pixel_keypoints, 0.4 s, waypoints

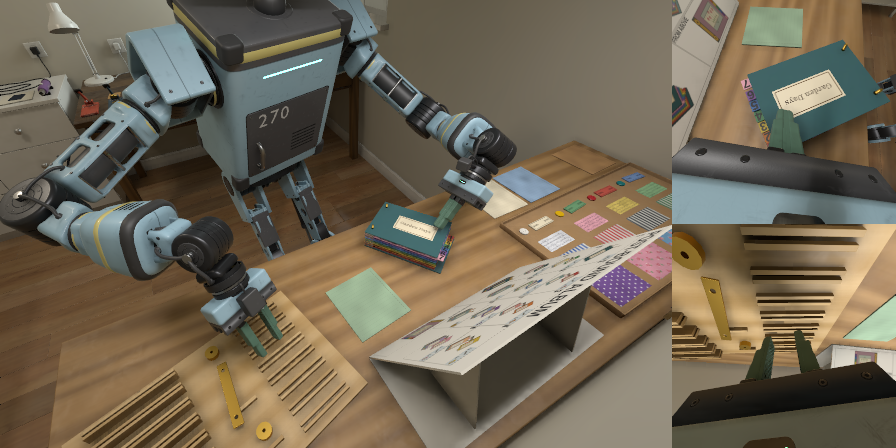R -122 209 562, 41 85 33, 57 -52 64, 30. L 254 -2 765, -53 83 20, -45 -47 76, 0. Base. Camera 600, -3 -73 -69

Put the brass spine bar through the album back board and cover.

R370662352379738438408712420 L633436502600495502606501502 B500500500
